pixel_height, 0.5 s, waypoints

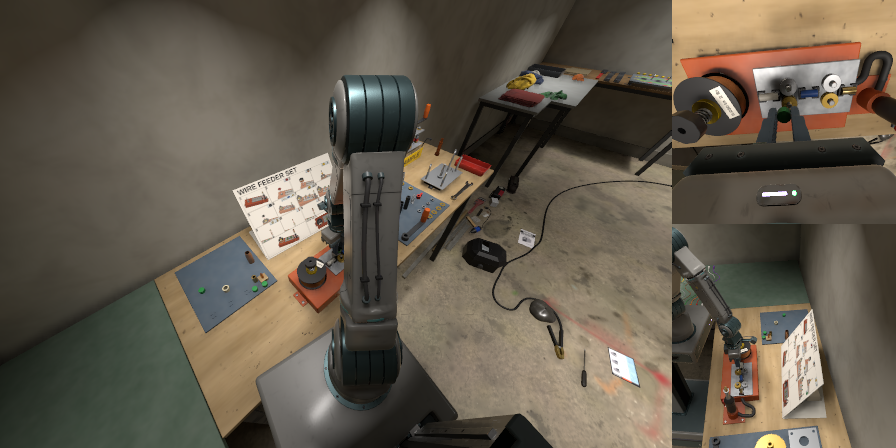R 8 640 474, 0 100 0, 72 0 69, 19. Base. Camera 765, 0 73 68, 100 0 0

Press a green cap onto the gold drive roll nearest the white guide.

R341251106500501499489 B500500500
